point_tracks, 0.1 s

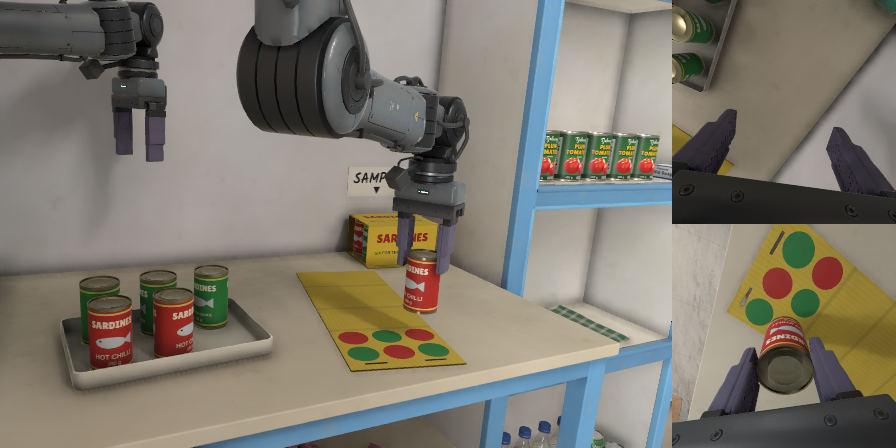R 132 55 840, -6 97 22, -86 -16 49, 52. L -341 -126 962, -6 97 22, -73 -19 65, 94. Base. Camera 361, 6 -97 -22
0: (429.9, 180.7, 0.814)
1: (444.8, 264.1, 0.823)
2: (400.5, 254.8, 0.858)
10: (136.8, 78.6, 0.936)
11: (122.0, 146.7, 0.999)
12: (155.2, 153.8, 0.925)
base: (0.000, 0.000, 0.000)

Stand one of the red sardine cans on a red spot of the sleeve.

0: (430.3, 186.7, 0.817)
1: (441.9, 269.1, 0.829)
2: (403.9, 260.8, 0.859)
10: (136.9, 78.6, 0.936)
11: (122.1, 146.7, 0.999)
12: (155.3, 153.7, 0.925)
